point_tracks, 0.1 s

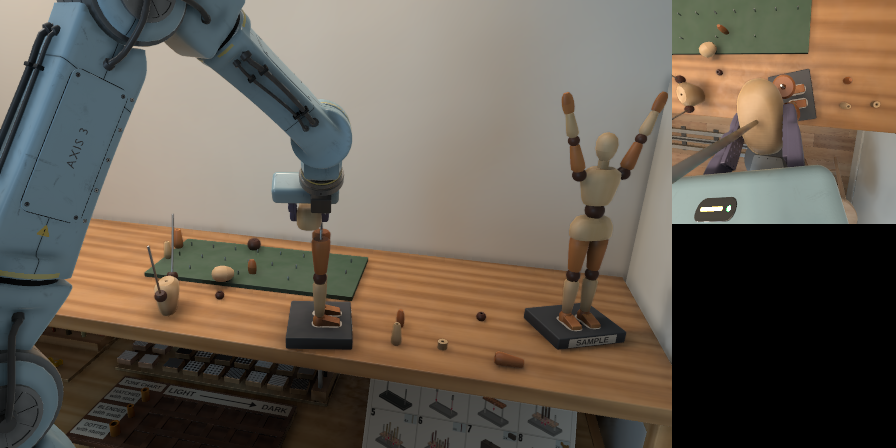R -25 -16 945, -2 57 82, 100 2 1, 41. Camera 541, 2 -94 -34
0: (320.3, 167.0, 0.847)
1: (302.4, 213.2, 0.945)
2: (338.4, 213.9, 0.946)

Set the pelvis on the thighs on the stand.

0: (324.3, 165.8, 0.851)
1: (307.7, 212.0, 0.949)
2: (340.3, 212.6, 0.949)
